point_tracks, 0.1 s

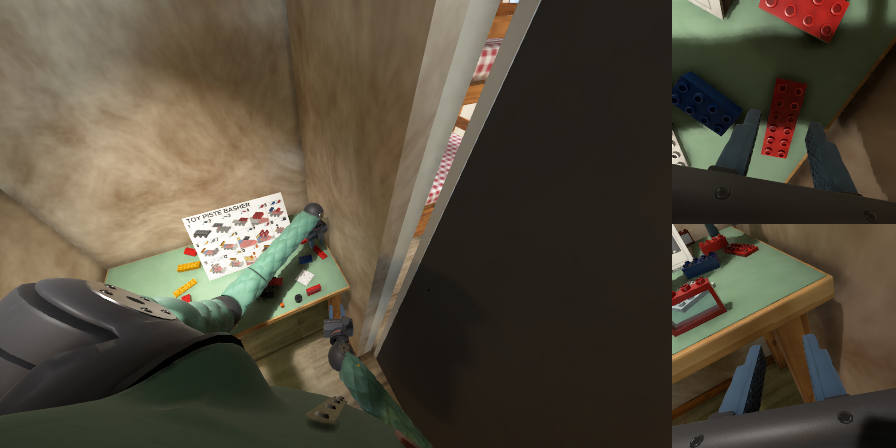R 1 355 941, -8 -43 90, 100 -1 8, 35. L -97 99 1108, 0 71 71, 75 -46 46, 42. Base. Head 25 45. Camera 912, 0 -70 -71
0: (337.8, 332.4, 0.833)
1: (328.8, 307.7, 0.938)
2: (341.8, 307.3, 0.943)
10: (313.8, 226.1, 1.023)
11: (320.3, 239.8, 1.122)
12: (310.4, 246.1, 1.094)
base: (0.000, 0.000, 0.000)
head: (0.437, 0.786)

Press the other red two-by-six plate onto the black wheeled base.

0: (337.9, 332.3, 0.833)
1: (328.9, 307.7, 0.939)
2: (341.8, 307.2, 0.943)
10: (314.1, 227.7, 1.030)
11: (320.5, 241.2, 1.130)
12: (310.7, 247.5, 1.101)
head: (0.434, 0.785)
